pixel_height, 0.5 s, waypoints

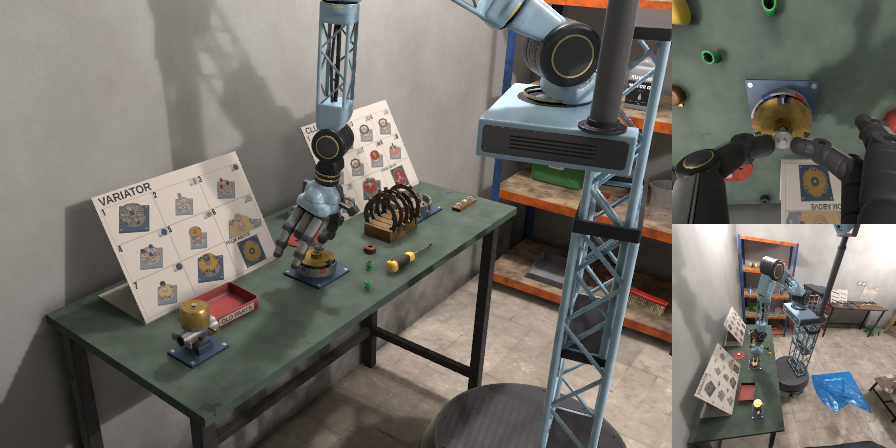R -50 749 1513, -16 98 8, -65 -4 -76, 17, tips 0 -23 158, 30 100 174, 0 17 161, -30 100 174. Camera 832, 0 42 91, 100 0 0

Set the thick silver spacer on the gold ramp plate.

R315248071500500500486t500503498i500501500m500495498r500500500
